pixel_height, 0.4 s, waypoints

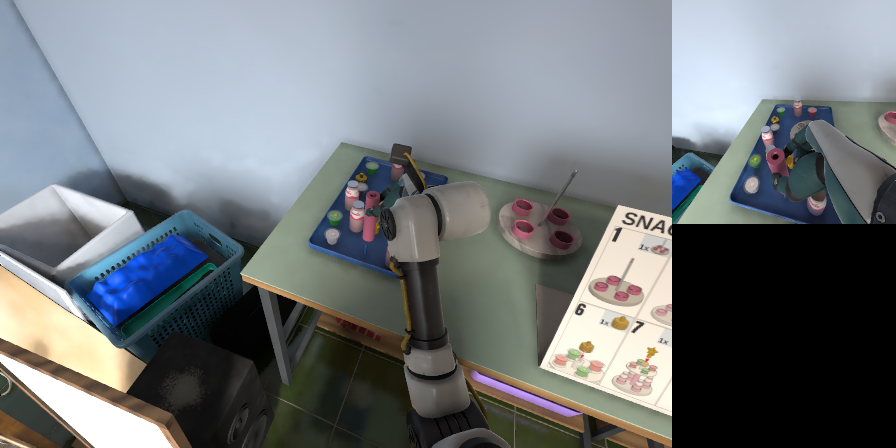R 89 422 475, -59 74 31, 46 -1 89, 11, tips 15 28 124, 15 63 125, 6 44 70, -10 40 61, -21 40 55. Base. Head -14 37. Camera 575, 2 71 71, 100 -3 0

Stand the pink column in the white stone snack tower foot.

R400167238500533500489t501511497i502489497m500500495r500501496l500500498 B500500500 E500500
